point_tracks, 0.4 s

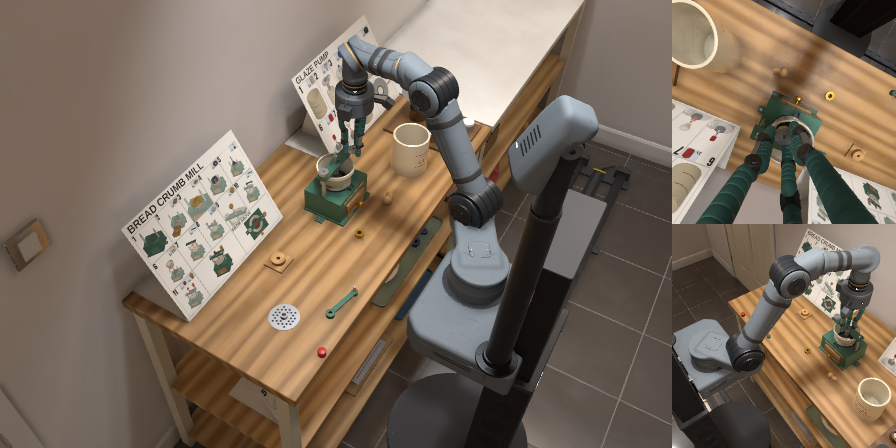R 48 -208 1837, 0 67 74, 58 60 -55, 25. Base. Camera 1423, 0 -67 -74
0: (353.3, 111.8, 1.749)
1: (347.6, 142.3, 1.850)
2: (357.4, 151.3, 1.825)
base: (0.000, 0.000, 0.000)

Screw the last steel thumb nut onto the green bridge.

0: (344.0, 98.9, 1.769)
1: (338.2, 131.8, 1.864)
2: (349.5, 135.9, 1.853)
